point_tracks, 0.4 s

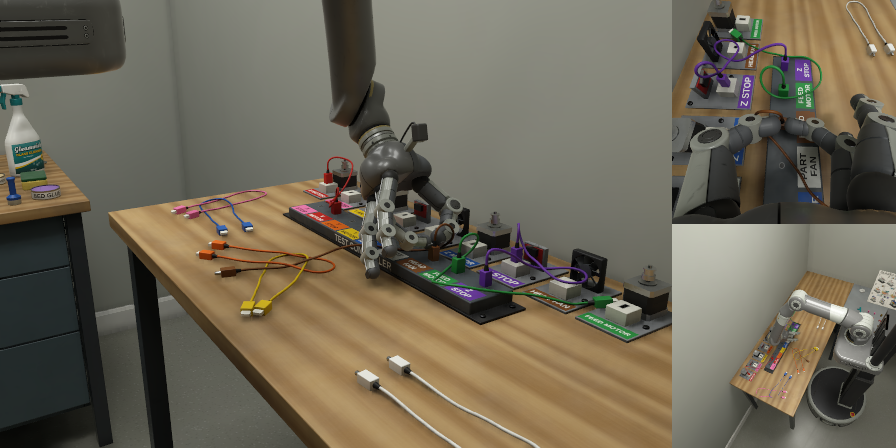R 141 29 958, 39 82 -41, -86 16 -48, 4, tips 0 -16 159, 30 95 176, 0 11 161, -30 95 176. Base. Camera 378, -1 -95 -31
0: (396.4, 177.8, 1.008)
1: (437.6, 241.2, 0.964)
2: (424.8, 244.1, 0.953)
3: (0.000, -0.016, 0.159)
4: (0.030, 0.095, 0.176)
5: (0.000, 0.011, 0.161)
6: (-0.030, 0.095, 0.176)
base: (0.000, 0.000, 0.000)

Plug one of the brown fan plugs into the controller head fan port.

0: (396.4, 177.1, 1.010)
1: (437.4, 240.6, 0.966)
2: (424.0, 243.4, 0.954)
3: (0.000, -0.019, 0.156)
4: (0.030, 0.118, 0.163)
5: (0.000, 0.016, 0.158)
6: (-0.030, 0.117, 0.163)
